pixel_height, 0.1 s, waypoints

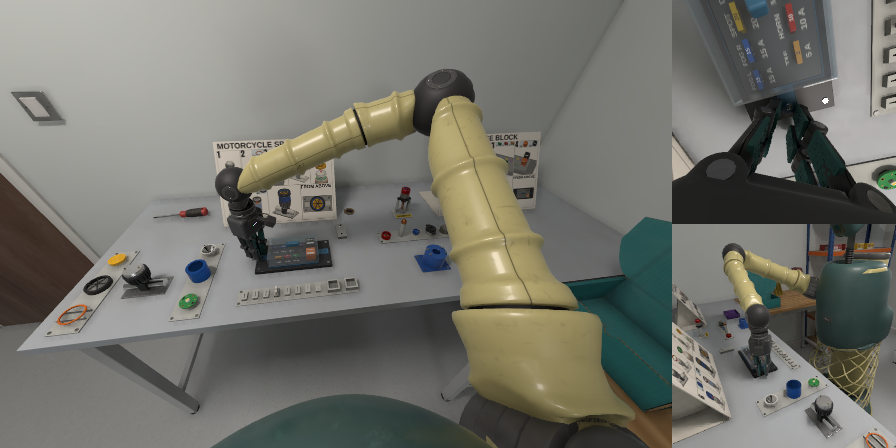R -247 501 486, 0 100 0, -42 0 -91, 19. Base. Head -20 39. Camera 535, 0 63 78, 100 0 0

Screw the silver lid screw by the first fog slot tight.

R254253033500445500500 B499500500 E503500
